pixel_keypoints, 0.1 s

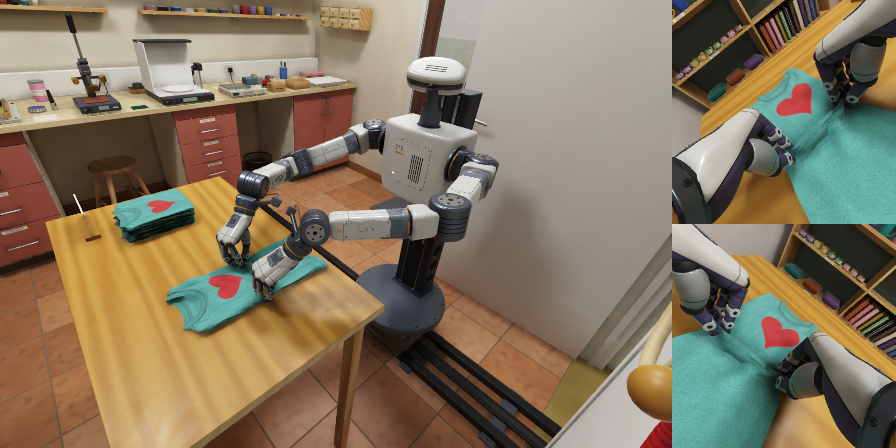R -268 109 911, 5 90 44, -56 39 -73, 2, tips 15 35 126, 21 52 126, 1 52 125, -12 47 122, -28 49 109. L -178 164 836, -16 76 63, 88 -18 44, 0, tips 16 -35 125, 21 -51 126, 3 -50 125, -13 -47 121, -28 -49 109. Base. Camera 625, 5 -83 -55

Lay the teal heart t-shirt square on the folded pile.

R397501502407555499403559506t506547474i497474487m504487493r500501500l500500500 L432547500433594498428595502t505457476i497525487m503513493r500500500l501500500 B500500500
